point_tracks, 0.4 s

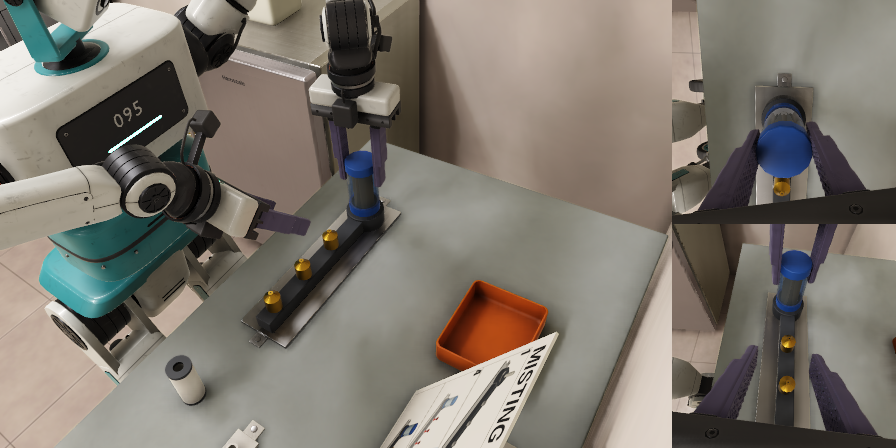R -77 -11 797, 51 13 85, 76 39 -51, 59. L 44 -84 916, 11 71 70, 90 23 -38, 51. Base. Camera 695, -10 -71 -70
0: (226.5, 202.2, 0.695)
1: (263.2, 205.5, 0.817)
2: (302.2, 226.6, 0.776)
10: (354.9, 111.5, 0.832)
11: (381.0, 176.8, 0.902)
12: (342.0, 168.4, 0.929)
base: (0.000, 0.000, 0.000)

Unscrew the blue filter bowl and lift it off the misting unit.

0: (226.4, 202.3, 0.695)
1: (263.2, 205.7, 0.817)
2: (302.1, 226.7, 0.776)
10: (354.0, 111.5, 0.832)
11: (380.7, 180.5, 0.895)
12: (340.0, 165.3, 0.935)
